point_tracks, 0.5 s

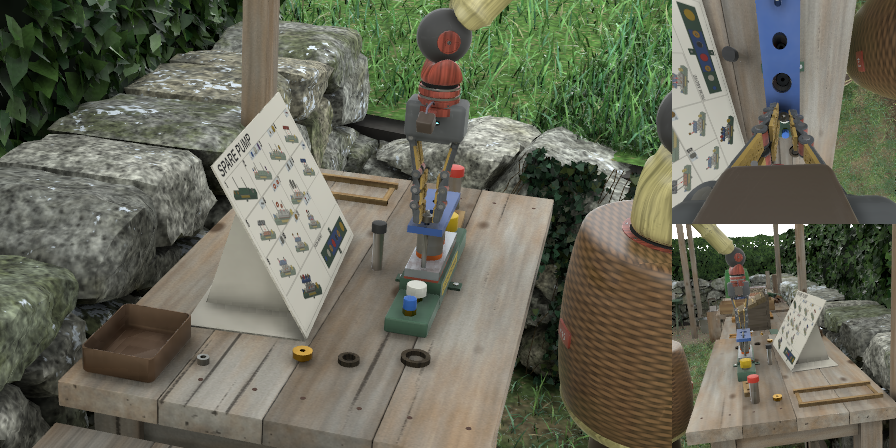R 147 -24 1776, -5 92 38, 96 15 -22, 15. Base. Camera 804, 5 -93 -38
0: (434.3, 135.6, 1.730)
1: (416.9, 206.1, 1.780)
2: (438.7, 209.3, 1.772)
base: (0.000, 0.000, 0.000)

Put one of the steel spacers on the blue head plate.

0: (434.1, 139.6, 1.733)
1: (411.4, 209.2, 1.784)
2: (443.2, 213.9, 1.772)
